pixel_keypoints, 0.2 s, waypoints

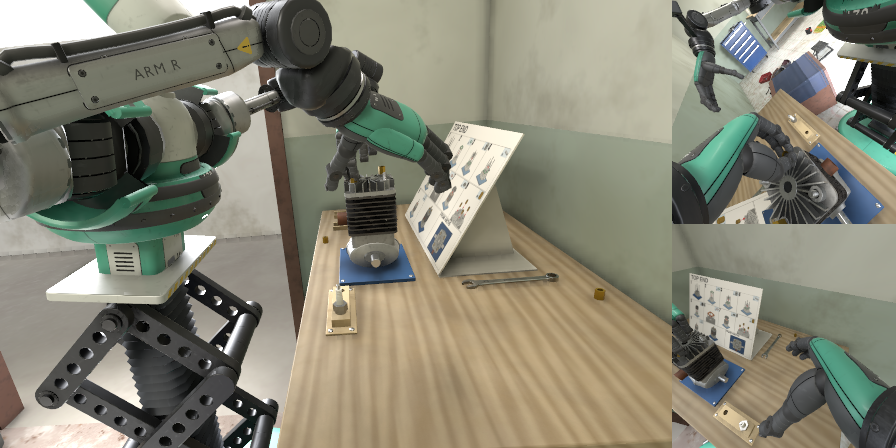R 58 -57 480, 0 61 79, 99 -13 10, 96, tips 15 -17 120, 21 111 121, 4 111 122, -13 112 119, -28 109 99. L 32 -98 752, 9 95 31, 26 -32 91, 0, tips 23 -41 122, 23 -55 123, 5 -56 123, -9 -40 62, -21 -39 56. Base. Camera 347, -9 -95 -30

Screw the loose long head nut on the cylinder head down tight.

R557306497500440498590423498t500500500i500501499m500499501l500500501 L511328497520422493512425499t495474487i498513494m500514492r500500497l500499498 B500500500
